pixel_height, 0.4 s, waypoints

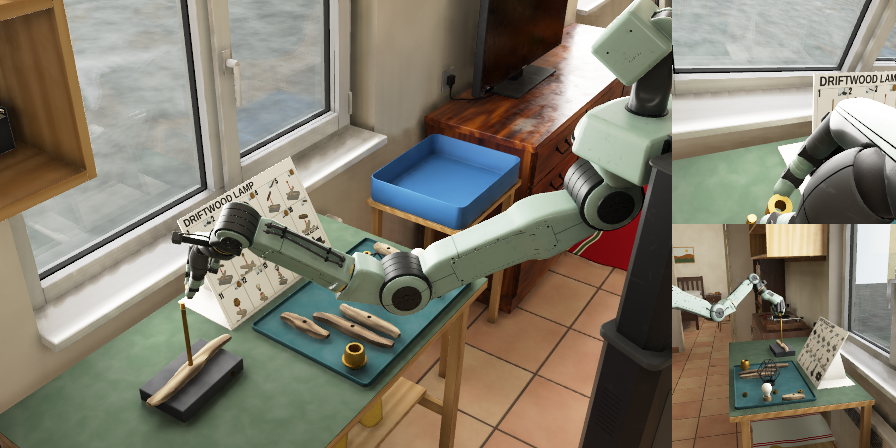R -305 925 1256, -35 93 -7, -20 0 98, 6, tips 20 39 149, 21 74 150, 8 54 76, -14 52 68. Base. Camera 1196, 0 53 85, 100 0 0

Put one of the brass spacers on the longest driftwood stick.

R181292257500500500494t501510497i501492498m500500500r500499500
